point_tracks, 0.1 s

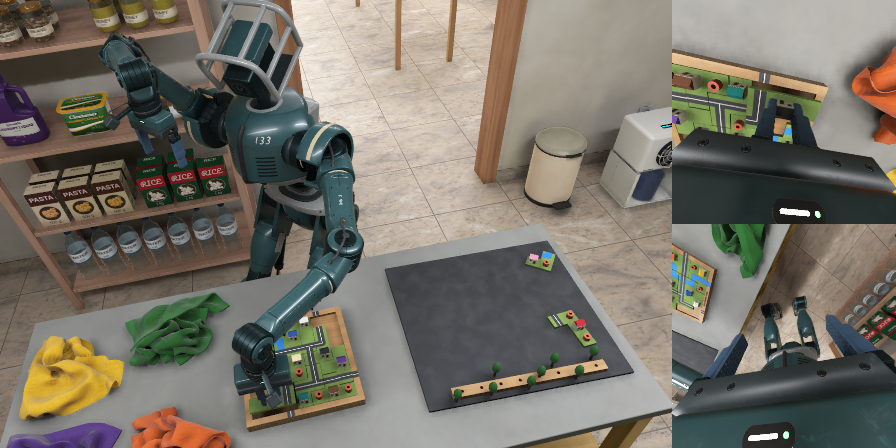R -412 -166 1216, 8 72 69, -83 -34 45, 110. L -142 378 1099, 8 73 68, -98 19 -9, 21. Base. Camera 1090, -8 -72 -69
0: (147.3, 110.3, 1.134)
1: (182.5, 161.7, 1.187)
2: (146.0, 146.6, 1.245)
10: (260.0, 367.1, 1.017)
11: (260.5, 398.8, 1.097)
12: (279.2, 394.6, 1.101)
base: (0.000, 0.000, 0.000)

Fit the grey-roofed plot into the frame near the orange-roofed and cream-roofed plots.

0: (147.2, 110.2, 1.134)
1: (182.4, 161.7, 1.187)
2: (146.0, 146.6, 1.245)
10: (261.2, 368.6, 1.023)
11: (266.2, 399.0, 1.103)
12: (275.3, 396.9, 1.105)
